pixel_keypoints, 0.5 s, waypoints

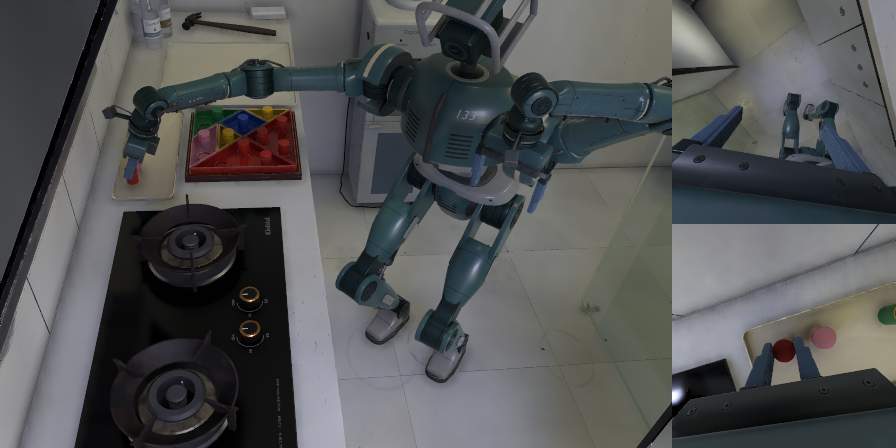R -515 -136 1550, -42 68 60, -2 -67 74, 29. L 319 -61 1177, -6 74 67, -78 -45 43, 110. Base. Camera 1021, 6 -74 -67

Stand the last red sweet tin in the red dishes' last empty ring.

R334332489321395491323381488 L681373500635429500696473500 B500500500
